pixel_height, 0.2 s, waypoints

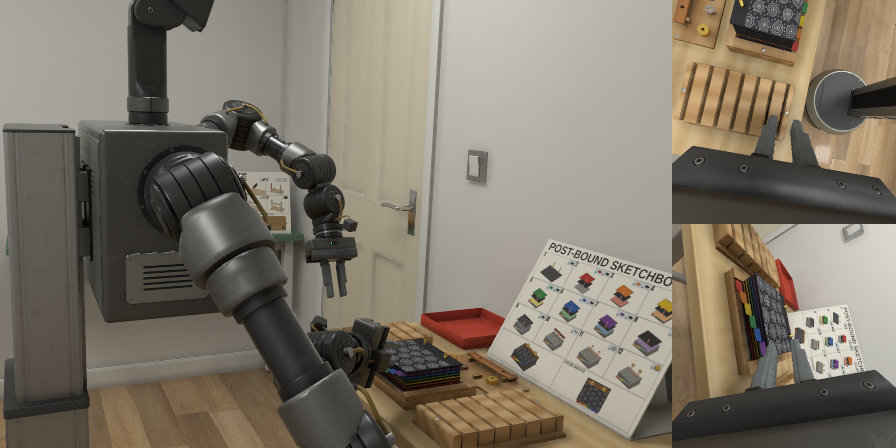R 115 446 1211, 57 26 78, 27 -95 13, 20. L 15 417 1510, 17 91 -39, -92 0 -40, 20. Base. Camera 544, 1 17 99, 100 -3 0

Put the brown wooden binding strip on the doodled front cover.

R396344120493501515500 L336291127500500499500 B500500500
